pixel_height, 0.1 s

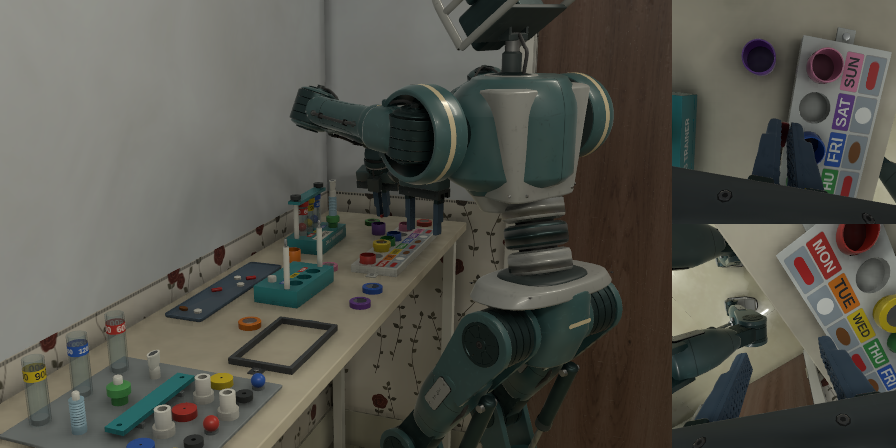R 195 455 1676, 1 100 0, -72 1 69, 64. L 116 474 1906, 11 97 23, 90 0 -43, 8. Base. Camera 557, 0 26 97, 100 1 0

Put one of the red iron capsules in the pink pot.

L397210074500495500499 B500500500
